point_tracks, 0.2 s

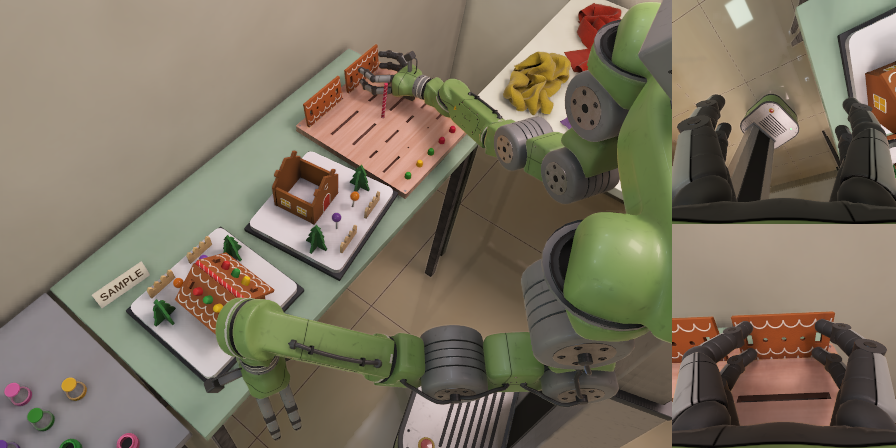R 102 -425 1552, -75 -43 50, 65 -62 44, 69, tips 18 -42 147, 18 43 147, -18 42 146, -18 -42 147. L -114 282 974, 0 56 83, -43 -75 51, 126, tips 18 74 147, 18 -74 147, -18 -74 147, -18 74 147. Base. Camera 1100, 0 -56 -83
0: (408.3, 81.1, 1.492)
1: (362.2, 75.7, 1.532)
2: (382.5, 59.3, 1.571)
3: (0.018, -0.042, 0.147)
4: (0.018, 0.043, 0.147)
5: (-0.018, 0.042, 0.146)
6: (-0.018, -0.042, 0.147)
10: (261.1, 362.3, 0.875)
11: (253.4, 350.7, 1.011)
12: (284.9, 427.1, 0.937)
13: (0.018, 0.074, 0.147)
14: (0.018, -0.074, 0.147)
15: (-0.018, -0.074, 0.147)
16: (-0.018, 0.074, 0.147)
base: (0.000, 0.000, 0.000)

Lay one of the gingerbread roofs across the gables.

0: (406.4, 81.4, 1.500)
1: (360.4, 77.2, 1.540)
2: (380.1, 60.4, 1.579)
3: (0.018, -0.043, 0.147)
6: (-0.018, -0.043, 0.147)
10: (261.0, 362.2, 0.875)
11: (253.4, 350.6, 1.011)
12: (284.9, 426.9, 0.937)
